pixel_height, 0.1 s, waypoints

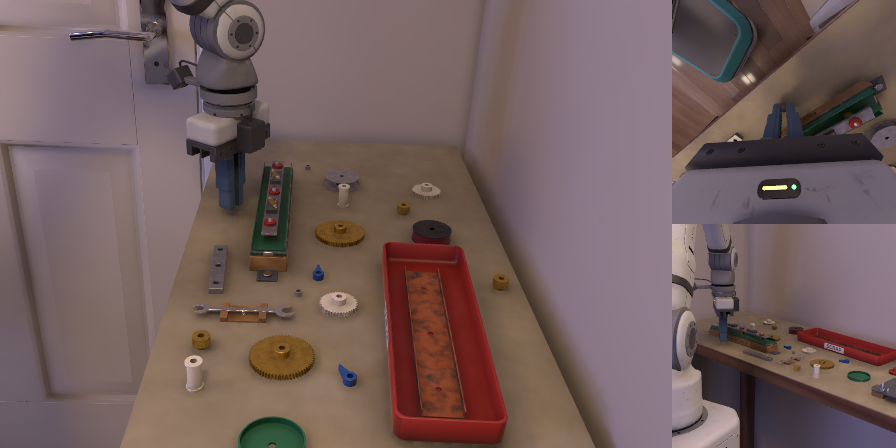R -119 419 861, 0 100 0, 52 0 85, 7. Base. Camera 444, 2 47 89, 100 -5 0

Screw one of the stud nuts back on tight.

R230184042500488500493 B500500500
